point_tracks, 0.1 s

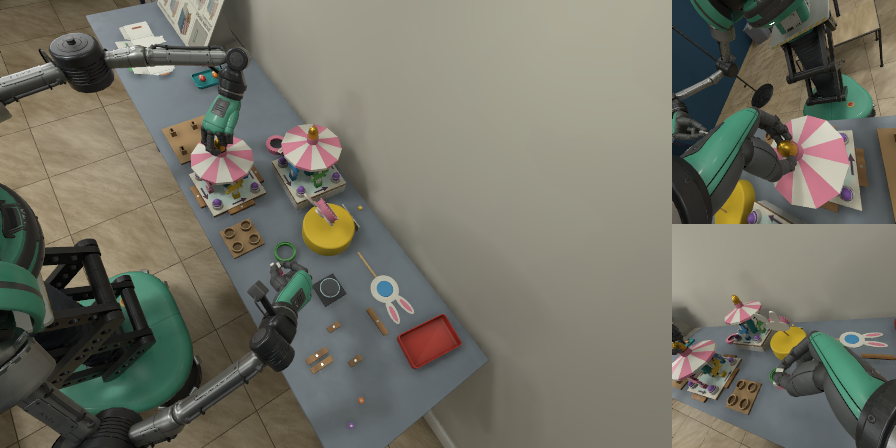R -127 96 812, -52 -31 80, 83 -42 38, 0, tips 15 39 124, 16 55 125, 6 45 62, -10 42 56, -22 42 51. L -305 -211 958, -13 49 86, 41 -77 49, 25, tips 16 -27 124, 24 -66 125, 6 -68 125, -10 -42 56, -22 -42 51. Base. Camera 950, 13 -49 -86
0: (302.0, 290.8, 0.716)
1: (273.9, 268.3, 0.808)
2: (281.9, 264.1, 0.815)
3: (0.015, 0.039, 0.124)
4: (0.016, 0.055, 0.125)
5: (0.006, 0.045, 0.062)
6: (-0.010, 0.042, 0.056)
7: (-0.022, 0.042, 0.051)
10: (211.1, 107.7, 0.854)
11: (223.3, 136.9, 0.969)
12: (213.6, 148.1, 0.947)
13: (0.016, -0.027, 0.124)
14: (0.024, -0.066, 0.125)
15: (0.006, -0.068, 0.125)
16: (-0.010, -0.042, 0.056)
17: (-0.022, -0.042, 0.051)
base: (0.000, 0.000, 0.000)

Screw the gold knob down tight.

3: (0.017, 0.051, 0.120)
4: (0.018, 0.045, 0.121)
6: (-0.010, 0.043, 0.056)
10: (211.1, 107.7, 0.854)
11: (224.2, 135.9, 0.971)
12: (212.5, 149.3, 0.945)
13: (0.015, -0.023, 0.124)
14: (0.024, -0.071, 0.125)
15: (0.006, -0.071, 0.125)
16: (-0.010, -0.041, 0.060)
17: (-0.021, -0.040, 0.054)
